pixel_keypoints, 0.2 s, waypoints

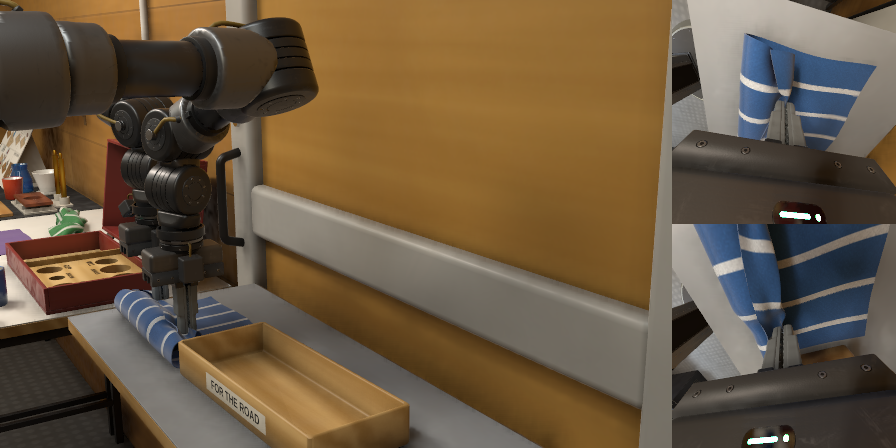R -225 151 1223, 2 97 23, 86 -13 49, 2. L -293 113 1355, 3 98 22, 86 -13 49, 2. Base. Camera 462, -2 -97 -22

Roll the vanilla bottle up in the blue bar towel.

R352531504343649499371641508 L325494503342595507318602499 B500500500
